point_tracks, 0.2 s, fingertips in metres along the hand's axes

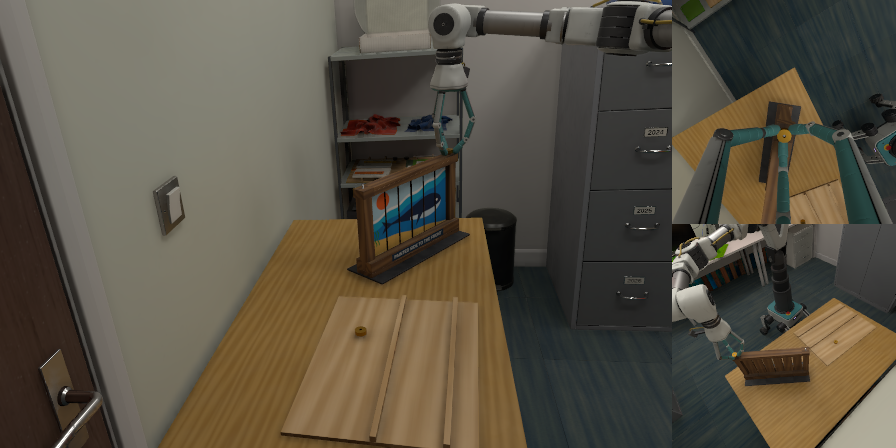R 274 -181 1348, 8 92 39, 37 33 -87, 15, tips 0 -13 199, 12 7 199, -14 6 199. Base. Camera 595, -8 -92 -38
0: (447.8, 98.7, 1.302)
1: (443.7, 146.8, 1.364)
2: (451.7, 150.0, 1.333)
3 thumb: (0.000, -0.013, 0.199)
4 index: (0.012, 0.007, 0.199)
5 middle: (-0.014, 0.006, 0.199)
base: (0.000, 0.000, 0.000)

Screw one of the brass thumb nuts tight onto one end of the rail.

0: (448.0, 98.5, 1.301)
1: (448.4, 147.0, 1.357)
2: (447.6, 149.4, 1.338)
3 thumb: (0.000, 0.002, 0.194)
4 index: (-0.005, -0.001, 0.193)
5 middle: (0.005, -0.003, 0.192)
